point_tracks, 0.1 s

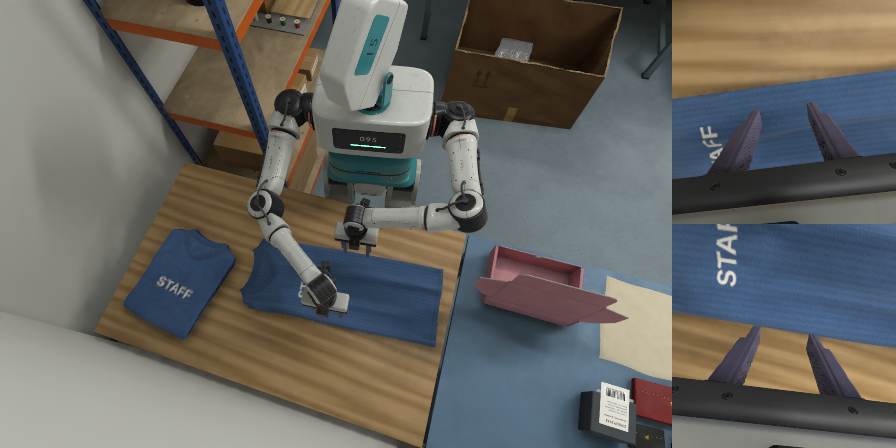R -21 272 1277, 6 41 91, 98 16 -13, 64. L 71 90 1371, 6 41 91, 98 16 -14, 64. Base. Camera 1397, -6 -41 -91
0: (325.2, 300.9, 1.168)
1: (315.2, 307.4, 1.283)
2: (341.5, 312.4, 1.271)
10: (355.4, 236.0, 1.262)
11: (368.3, 251.7, 1.365)
12: (343.8, 247.6, 1.377)
base: (0.000, 0.000, 0.000)

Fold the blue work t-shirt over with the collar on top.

0: (329.7, 303.3, 1.185)
1: (319.5, 309.6, 1.300)
2: (345.4, 314.6, 1.289)
10: (353.0, 236.9, 1.279)
11: (365.7, 252.4, 1.383)
12: (341.6, 248.3, 1.394)
